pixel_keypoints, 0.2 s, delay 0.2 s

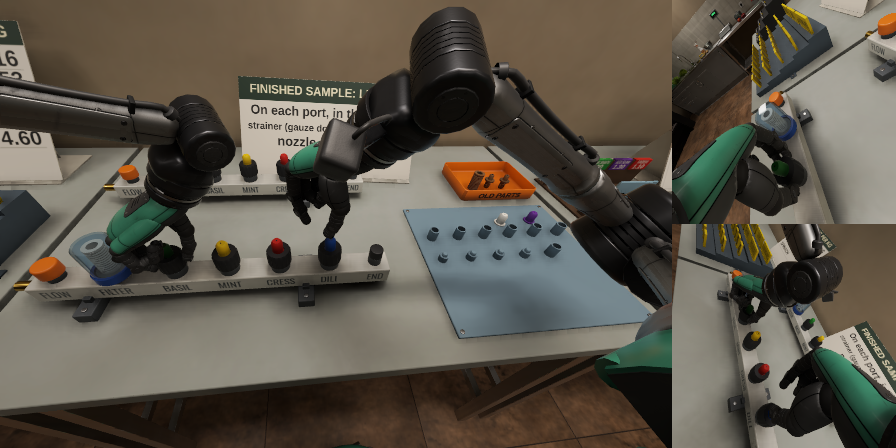R -25 -2 348, -5 72 69, -81 -44 40, 13, tips 15 27 125, 15 67 125, 7 43 74, -10 40 66, -22 39 60. L -253 51 397, -4 72 70, 96 -16 21, 31, tips 15 -24 124, 24 -71 125, 6 -70 125, -10 -40 65, -22 -39 59. Base. Head -19 36. Camera 407, 5 -72 -69

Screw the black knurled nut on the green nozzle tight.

R480369499t500500500i500500500m500500500r500500500l500500500 L294455499342555473327543524t505457481i497525492m500521492r500500496l501500496 B500500500
